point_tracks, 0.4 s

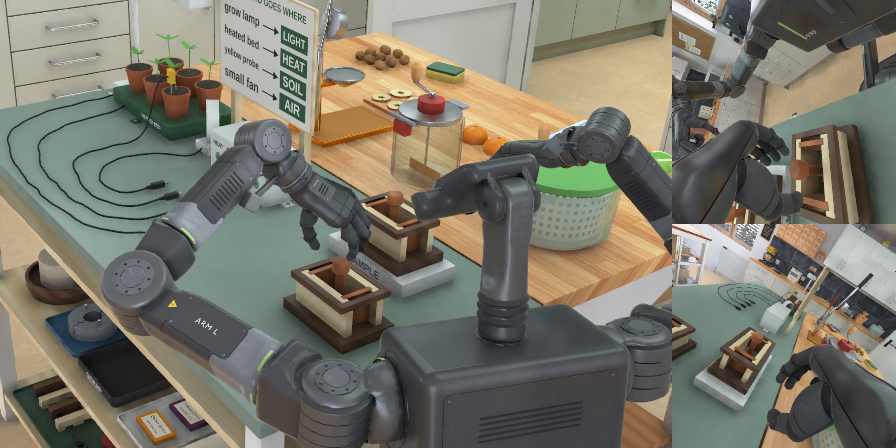R 287 -51 1728, -34 78 53, -61 -61 50, 33, tips 15 23 124, 23 71 126, 6 71 125, -10 40 66, -21 39 60. L -4 39 1627, 8 68 73, -94 -20 29, 49, tips 15 -15 125, 21 -79 126, 4 -79 125, -12 -79 122, -27 -81 109. Base. Camera 947, 5 -88 -47
0: (530.4, 136.7, 1.664)
1: (510.5, 202.8, 1.714)
2: (489.1, 184.5, 1.741)
3: (0.015, 0.023, 0.124)
4: (0.023, 0.071, 0.126)
5: (0.006, 0.071, 0.125)
6: (-0.010, 0.040, 0.066)
7: (-0.021, 0.039, 0.060)
10: (326.0, 195.3, 1.540)
11: (312.9, 242.2, 1.637)
12: (352.1, 250.9, 1.618)
13: (0.015, -0.015, 0.125)
14: (0.021, -0.079, 0.126)
15: (0.004, -0.079, 0.125)
16: (-0.012, -0.079, 0.122)
17: (-0.027, -0.081, 0.109)
base: (0.000, 0.000, 0.000)

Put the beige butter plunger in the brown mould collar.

0: (530.1, 136.6, 1.664)
1: (510.2, 202.7, 1.713)
2: (488.8, 184.5, 1.740)
7: (-0.021, 0.039, 0.059)
10: (280.0, 176.4, 1.513)
11: (268.4, 228.5, 1.606)
12: (310.9, 227.3, 1.599)
16: (-0.012, -0.080, 0.122)
17: (-0.027, -0.082, 0.109)
